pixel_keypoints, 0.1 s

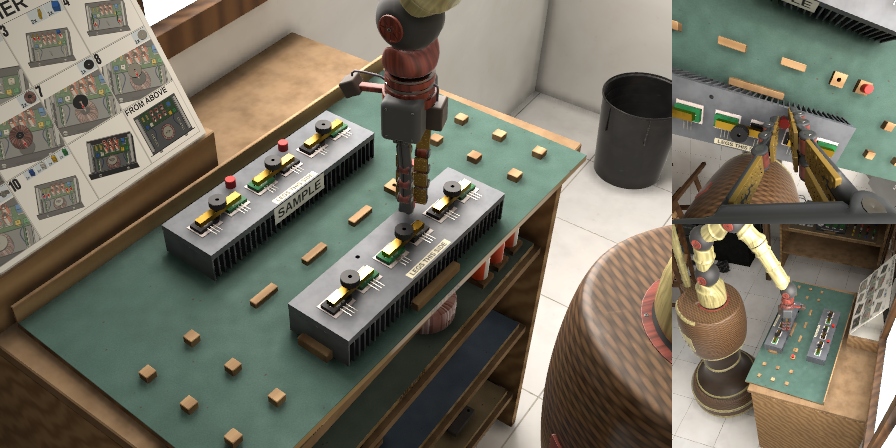R 102 -40 1232, 5 75 66, 35 -64 69, 13. Base. Camera 890, -2 -74 -67

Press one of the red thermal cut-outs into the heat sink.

R570355503568466506572453499
